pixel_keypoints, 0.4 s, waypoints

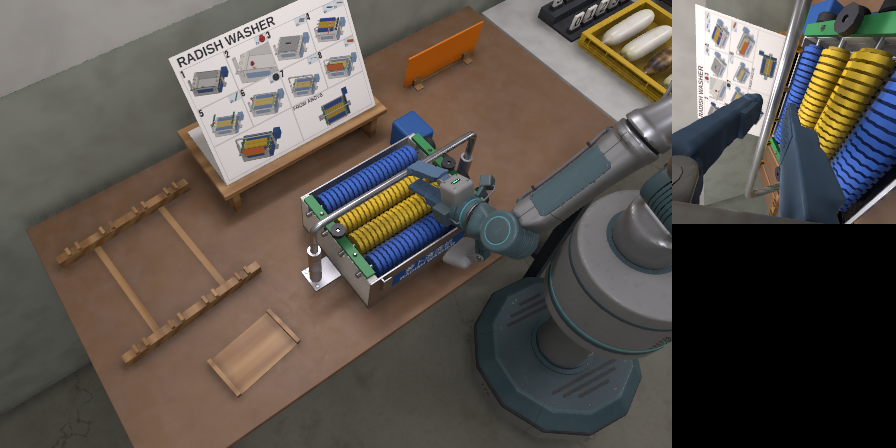R 166 -82 1170, -53 -41 75, 25 76 60, 28. Base. Camera 1172, 0 -52 -86

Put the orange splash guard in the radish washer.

R648427477599387476596421468 B500499500
